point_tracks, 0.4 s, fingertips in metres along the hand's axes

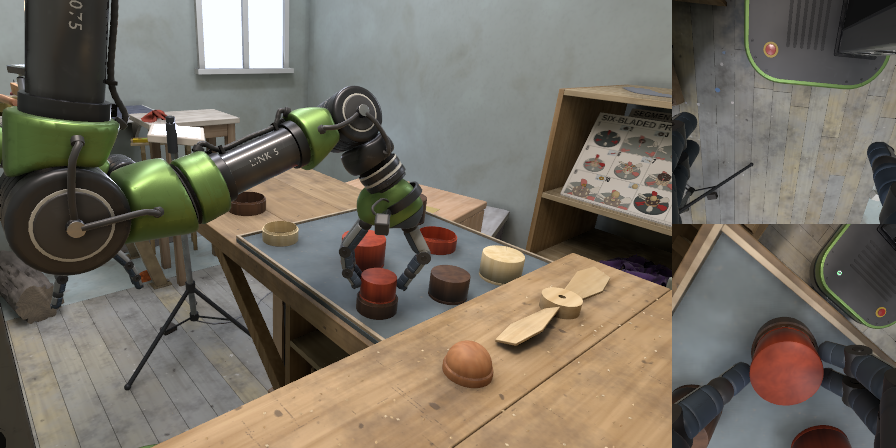R 65 79 709, -8 92 38, -99 -12 10, 50, tips 0 -33 144, 12 34 146, -12 34 147. L -471 131 954, -4 93 37, -78 20 -59, 126, tips 0 75 145, 12 -74 147, -12 -74 147. Base. Camera 1196, 4 -93 -37
0: (389.1, 200.2, 0.663)
1: (403.1, 280.0, 0.706)
2: (356.0, 273.7, 0.713)
3 thumb: (0.000, -0.033, 0.144)
4 index: (0.012, 0.034, 0.146)
5 middle: (-0.012, 0.034, 0.147)
10: (88.3, 233.4, 0.910)
11: (55.7, 300.0, 0.911)
12: (135.1, 279.3, 0.997)
13 thumb: (0.000, 0.075, 0.145)
14 index: (0.012, -0.074, 0.147)
15 middle: (-0.012, -0.074, 0.147)
base: (0.000, 0.000, 0.000)

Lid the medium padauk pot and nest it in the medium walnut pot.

0: (394.0, 184.5, 0.657)
1: (415.0, 267.1, 0.698)
2: (353.1, 258.7, 0.707)
3 thumb: (0.000, -0.045, 0.145)
4 index: (0.012, 0.043, 0.146)
5 middle: (-0.012, 0.043, 0.147)
10: (88.5, 233.4, 0.910)
11: (55.8, 300.0, 0.911)
12: (135.2, 279.3, 0.997)
